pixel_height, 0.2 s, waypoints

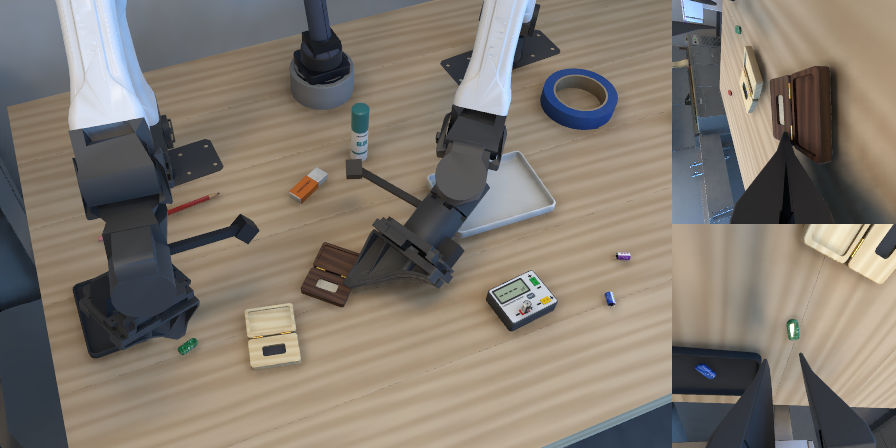R -191 748 429, -15 97 -21, 72 -4 -69, 28. L 21 778 511, -61 48 -63, 39 87 29, 0. Camera 794, 0 79 61, 100 0 0

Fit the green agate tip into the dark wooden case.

R180331032506503502500 L351278016500500500500
